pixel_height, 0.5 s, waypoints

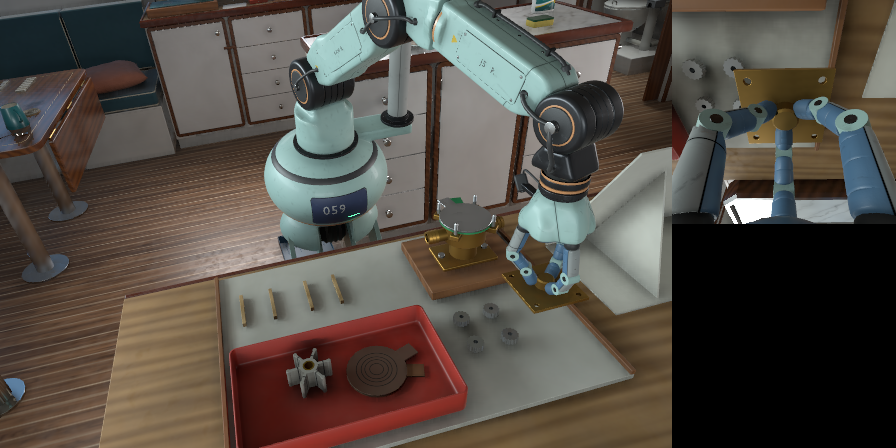R 268 498 549, 1 100 0, 96 0 -28, 19, tips 0 -16 146, 16 10 146, -15 9 146. Base. Camera 593, -5 56 82, 100 8 0

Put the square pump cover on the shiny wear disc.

R506210169500501500485t500525485i468481476m530483478 B500500500
